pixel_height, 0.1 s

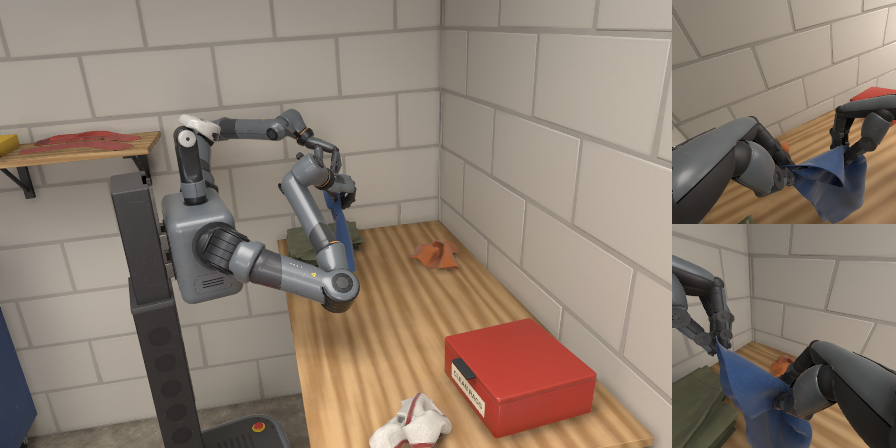R -22 530 1531, -9 85 53, 94 -9 32, 0, tips 16 36 125, 24 53 126, 6 52 126, -13 49 121. L -48 478 1638, 11 92 -37, -99 9 -7, 0, tips 15 -37 124, 24 -50 125, 6 -52 126, -13 -47 121. Base. Camera 844, -2 37 93, 100 6 0

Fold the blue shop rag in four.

R339198314500500500500t507544475i498473486m500484490r500499500 L329173366t508458477i498526487m500515492r499499500 B500500500
